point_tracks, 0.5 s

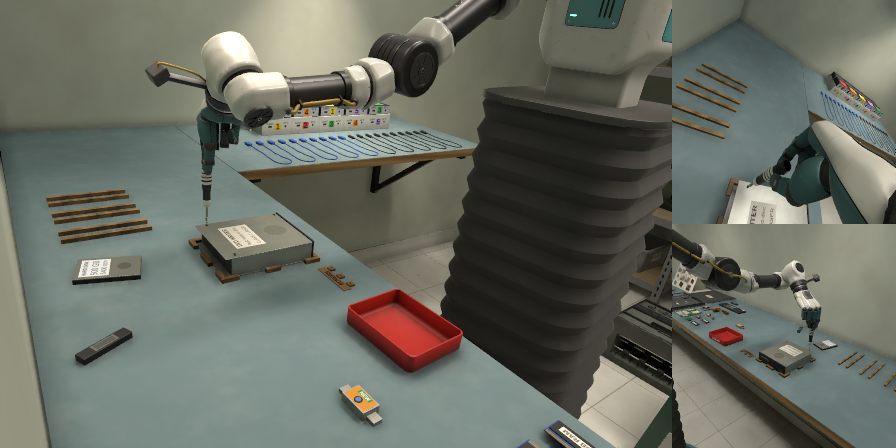R -229 -107 862, -15 88 44, -32 -47 82, 3, tips 18 34 124, 16 61 125, 6 43 66, -9 41 59, -20 38 55. Base. Camera 1226, 9 -91 -40
0: (210.1, 96.5, 0.809)
1: (208.2, 165.7, 0.853)
2: (206.8, 161.0, 0.872)
3: (0.018, 0.034, 0.124)
4: (0.016, 0.061, 0.125)
5: (0.006, 0.043, 0.066)
6: (-0.009, 0.041, 0.059)
7: (-0.020, 0.038, 0.055)
base: (0.000, 0.000, 0.000)

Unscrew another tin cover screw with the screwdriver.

0: (210.5, 97.0, 0.812)
1: (208.8, 165.8, 0.856)
2: (205.6, 161.9, 0.871)
3: (0.019, 0.047, 0.120)
4: (0.018, 0.049, 0.121)
6: (-0.010, 0.041, 0.059)
7: (-0.020, 0.039, 0.054)
